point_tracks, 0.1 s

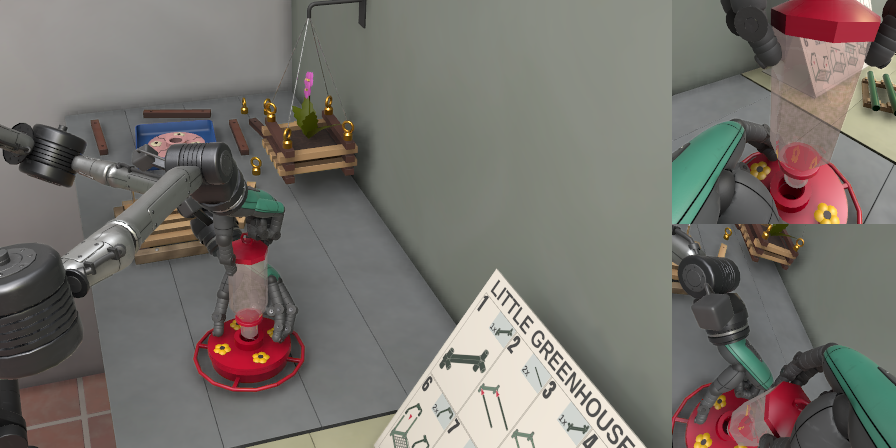R -129 43 1219, -2 85 52, 48 -45 75, 47, tips 15 16 124, 24 77 125, 6 80 125, -10 43 56, -22 41 51. L -130 159 1304, -10 98 -15, -98 -7 18, 78, tips 15 0 125, 23 -93 125, 7 -94 125, -10 -40 66, -22 -39 59. Base. Camera 881, 2 -85 -53
0: (239.5, 178.7, 1.156)
1: (229.3, 265.9, 1.193)
2: (256.2, 242.8, 1.244)
3: (0.015, 0.016, 0.124)
4: (0.024, 0.077, 0.125)
5: (0.006, 0.080, 0.125)
6: (-0.010, 0.043, 0.056)
7: (-0.022, 0.041, 0.051)
10: (256.9, 250.3, 1.322)
11: (216.8, 326.6, 1.313)
12: (279.8, 332.6, 1.295)
13: (0.015, 0.000, 0.125)
14: (0.023, -0.093, 0.125)
15: (0.007, -0.094, 0.125)
16: (-0.010, -0.040, 0.066)
17: (-0.022, -0.039, 0.059)
base: (0.000, 0.000, 0.000)

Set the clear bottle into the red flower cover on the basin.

0: (239.4, 178.9, 1.161)
1: (232.4, 263.0, 1.204)
2: (253.1, 245.3, 1.244)
3: (0.018, 0.045, 0.117)
4: (0.022, 0.063, 0.123)
5: (0.006, 0.066, 0.121)
6: (-0.010, 0.044, 0.056)
7: (-0.021, 0.041, 0.051)
10: (257.0, 251.6, 1.322)
11: (216.4, 327.7, 1.313)
12: (279.4, 334.1, 1.296)
13: (0.015, 0.000, 0.124)
15: (0.006, -0.093, 0.125)
17: (-0.021, -0.039, 0.059)
